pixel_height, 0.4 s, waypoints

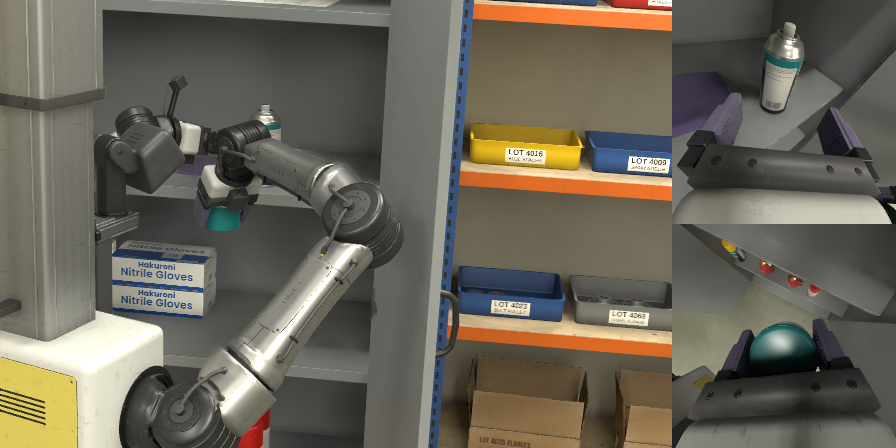R -180 553 1926, -26 84 47, 87 0 49, 65. L -204 458 2103, 77 17 61, 63 -4 -78, 94. Base. Camera 917, 1 28 96, 100 -5 0

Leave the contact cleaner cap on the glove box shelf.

R233274223500534500490 L147096547464537507500 B500500500
